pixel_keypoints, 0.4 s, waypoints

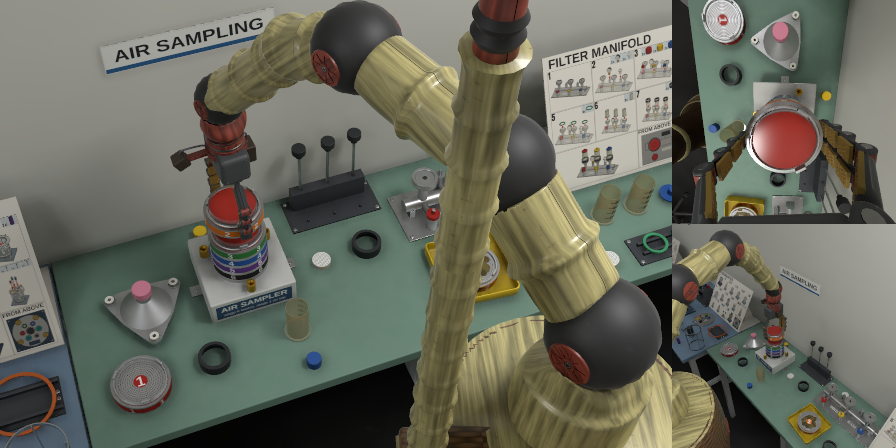R -184 -25 1664, -1 62 78, -42 -71 56, 106. Base. Camera 1500, 1 -62 -78

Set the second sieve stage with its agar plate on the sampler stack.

R393420506409520508389451505 B500500500
